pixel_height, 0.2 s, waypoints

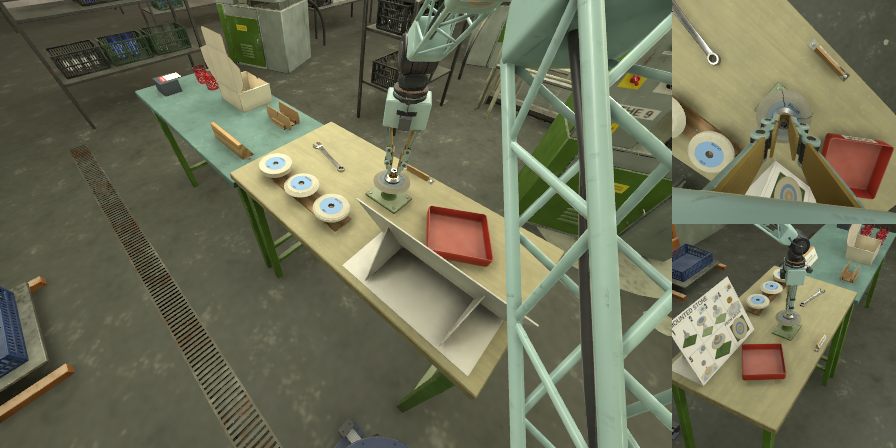R 198 580 729, 0 100 0, 98 0 -21, 18. Camera 725, 0 77 64, 100 0 0

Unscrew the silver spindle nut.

R394166145500500500493
